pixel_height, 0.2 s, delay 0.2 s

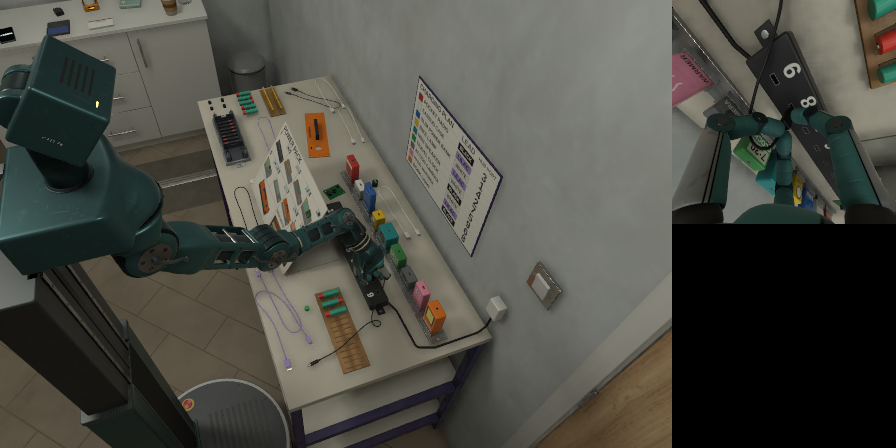R 131 1231 826, 22 97 8, -75 12 65, 8, tips 0 -9 135, 16 9 153, -8 5 135. Base. Camera 1298, 1 77 64, 100 -1 0

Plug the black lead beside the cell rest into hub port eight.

R371277048499500502492t500513492i494497500m516491486 B500500500
